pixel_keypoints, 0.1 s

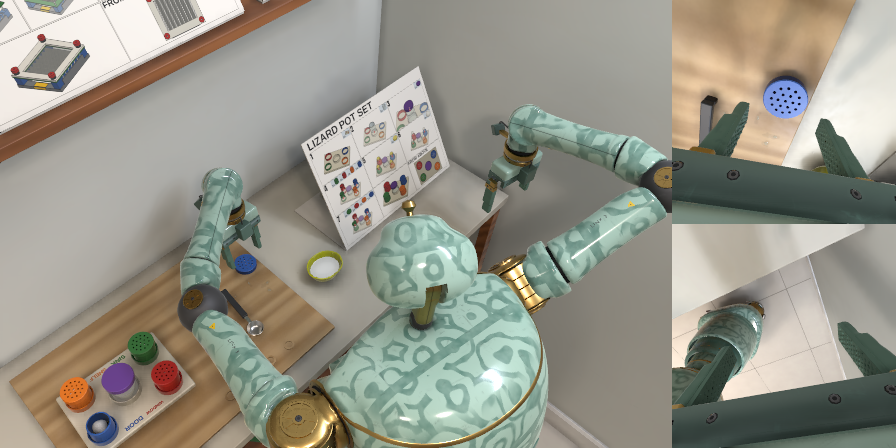R 390 -66 1380, 0 65 76, 81 -44 38, 110. L -218 69 1426, 12 72 68, 67 -57 48, 73. Base. Camera 1199, 0 -64 -77

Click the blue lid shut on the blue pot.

R680398500 L396490504422527504393561504 B500500500
